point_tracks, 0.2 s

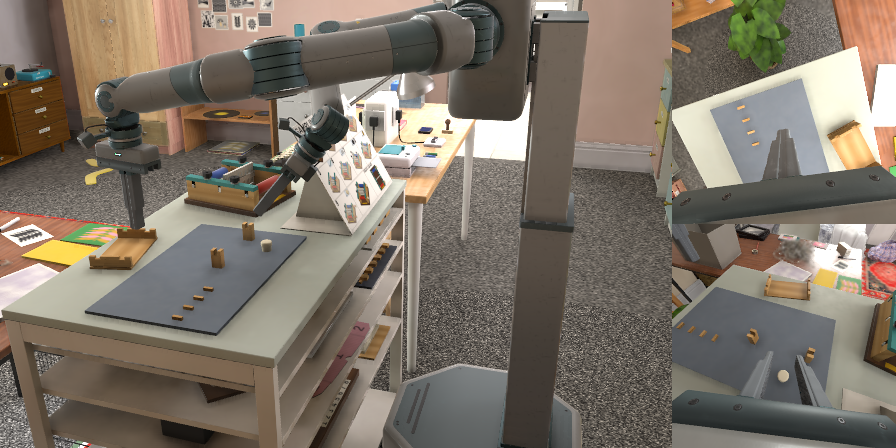R -177 -42 1624, -63 71 30, 10 -32 94, 40. L -411 -4 1399, 2 92 38, -88 -17 45, 0. Base. Camera 698, -2 -92 -38
0: (291.8, 168.6, 1.588)
1: (258.6, 209.3, 1.596)
2: (263.6, 201.9, 1.653)
10: (128.2, 165.5, 1.353)
11: (132.5, 220.3, 1.404)
12: (139.7, 221.9, 1.395)
base: (0.000, 0.000, 0.000)

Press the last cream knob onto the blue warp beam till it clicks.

0: (295.2, 188.3, 1.609)
1: (260.8, 227.2, 1.613)
2: (263.2, 217.8, 1.669)
10: (128.1, 165.4, 1.354)
11: (132.4, 220.2, 1.404)
12: (139.6, 221.8, 1.395)
